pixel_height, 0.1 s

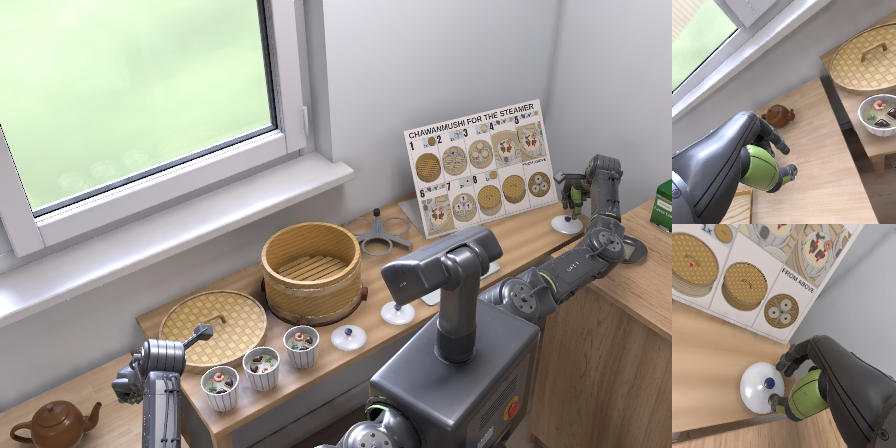R 580 1207 1634, -1 100 0, -8 0 100, 32, tips 15 23 125, 24 71 126, 6 70 126, -10 40 66, -22 39 60. L -395 1070 902, 0 100 0, 76 0 -65, 7, tips 15 -31 124, 15 -62 126, 7 -44 74, -10 -40 66, -21 -39 59. Base. Camera 1263, -3 60 80, 100 5 0

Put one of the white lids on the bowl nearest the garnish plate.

R568213040500501500500t500500500m500500500r500500500l500500499 L152401192500500500499t500500500i499500499m500500500r500500499l499500500 B500500500
